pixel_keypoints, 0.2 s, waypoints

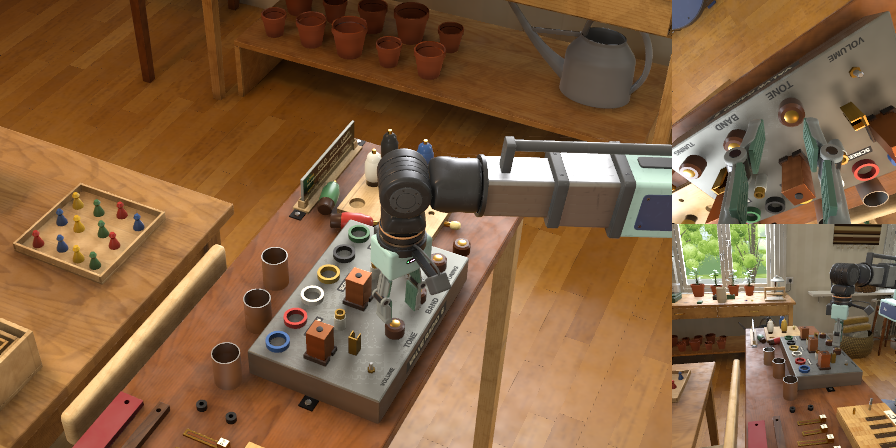R 92 119 1548, 1 76 65, -84 36 -40, 38. Base. Camera 1204, -1 -76 -65

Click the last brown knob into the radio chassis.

R593455538605536536573559535
